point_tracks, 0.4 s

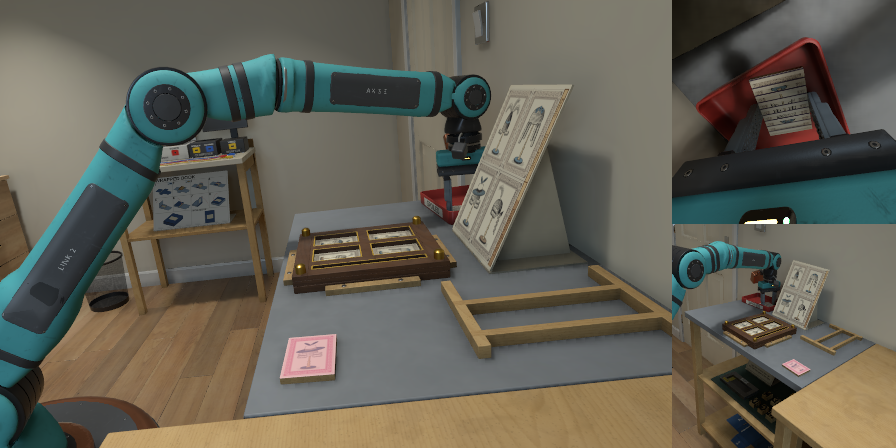R 274 -37 980, 11 95 29, -99 7 16, 57. Camera 293, -11 -95 -28
0: (463.4, 148.8, 0.946)
1: (484.0, 204.3, 0.974)
2: (446.4, 206.9, 0.986)

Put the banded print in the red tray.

0: (463.4, 149.7, 0.946)
1: (487.8, 204.9, 0.973)
2: (442.8, 208.0, 0.988)
